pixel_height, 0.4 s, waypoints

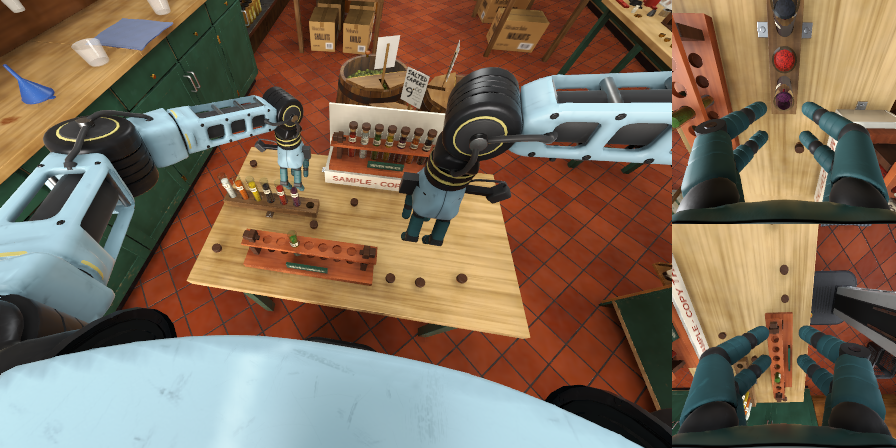R 147 374 217, 0 100 0, -17 0 -98, 30, tips 19 -23 131, 19 23 131, -19 23 131, -19 -23 131. L -112 531 462, 0 100 -1, 16 1 99, 36, tips 19 26 132, 19 -26 131, -19 -26 131, -19 26 131. Base. Head 9 59. Camera 686, 0 86 51, 100 0 0

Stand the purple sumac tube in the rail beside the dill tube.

R416224312500500500499t500500500i500500500m500499499r500500499 L298185126500500500499i500500499m500501500r500499500 B500500500 E501500
